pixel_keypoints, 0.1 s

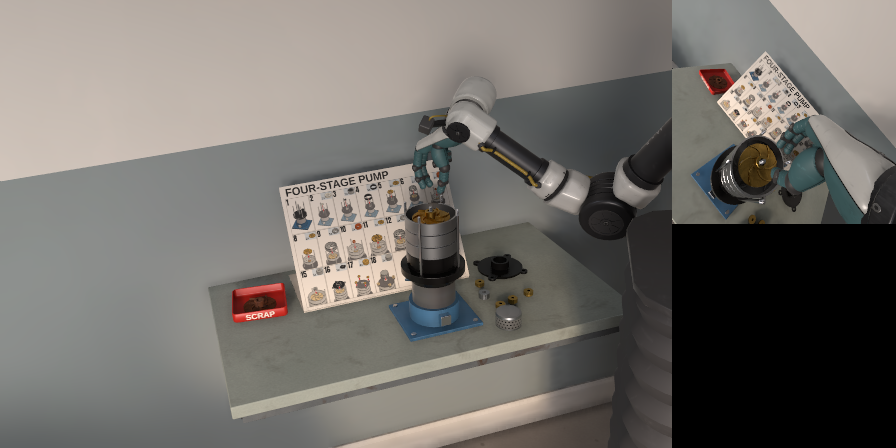R 203 -82 1448, 9 90 43, -55 -31 77, 29, tips 15 26 124, 24 70 125, 6 69 125, -10 40 62, -21 39 57. Base. Camera 880, -9 -90 -43

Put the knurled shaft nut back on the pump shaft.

R617347515626433512610422516t500496500i500501500m500502500r500500501l500500501 B500500500
